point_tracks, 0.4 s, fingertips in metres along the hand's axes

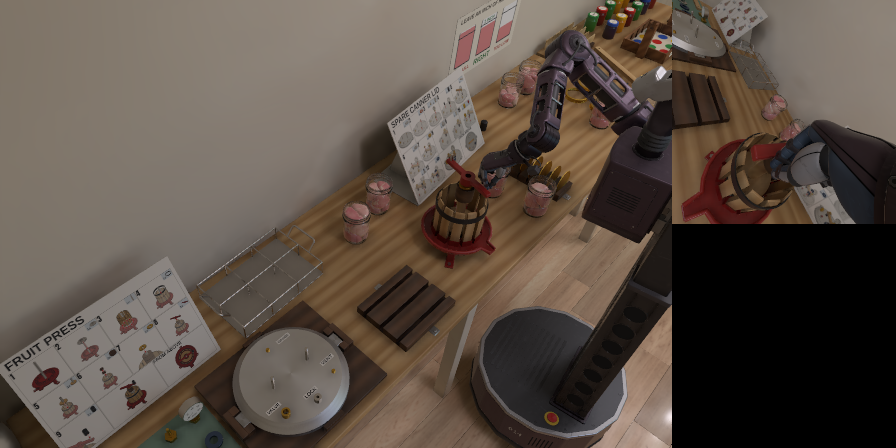R 416 -107 1543, 0 67 74, -97 -19 18, 0, tips 12 35 105, 20 42 105, 5 42 106, -8 34 55, -18 33 49. Base. Camera 1331, 0 -68 -74
0: (496.9, 149.9, 1.454)
1: (491.4, 184.4, 1.541)
2: (483.9, 183.1, 1.545)
3 thumb: (0.012, 0.035, 0.105)
4 index: (0.020, 0.042, 0.105)
5 middle: (0.005, 0.042, 0.106)
6 ring: (-0.008, 0.034, 0.055)
7 little: (-0.018, 0.033, 0.049)
base: (0.000, 0.000, 0.000)

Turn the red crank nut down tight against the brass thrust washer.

0: (466.2, 153.9, 1.444)
1: (462.4, 188.5, 1.531)
2: (455.0, 187.2, 1.535)
3 thumb: (0.013, 0.038, 0.104)
4 index: (0.020, 0.041, 0.105)
5 middle: (0.005, 0.041, 0.105)
6 ring: (-0.008, 0.034, 0.054)
7 little: (-0.018, 0.033, 0.048)
